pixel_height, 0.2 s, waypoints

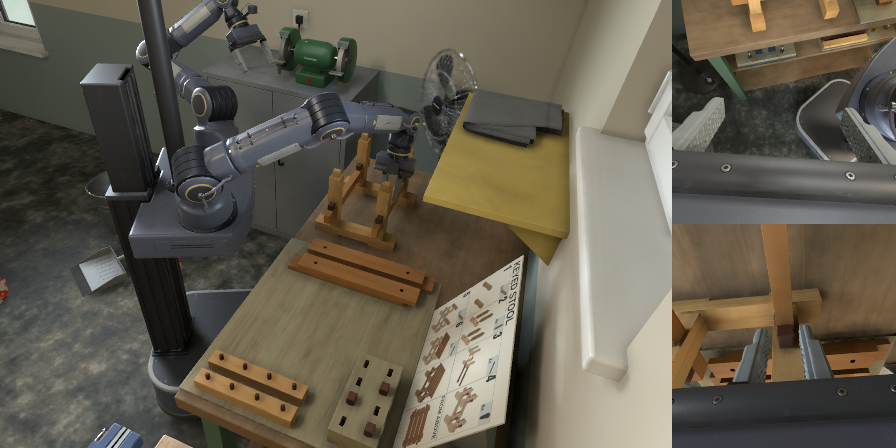R 201 779 1127, -10 96 -25, 93 0 -38, 28. L -231 553 1532, 47 79 -39, -63 0 -77, 110. Base. Camera 928, 3 62 78, 100 -5 0

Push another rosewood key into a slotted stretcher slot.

R382186170501500499503 L257063376500499501500
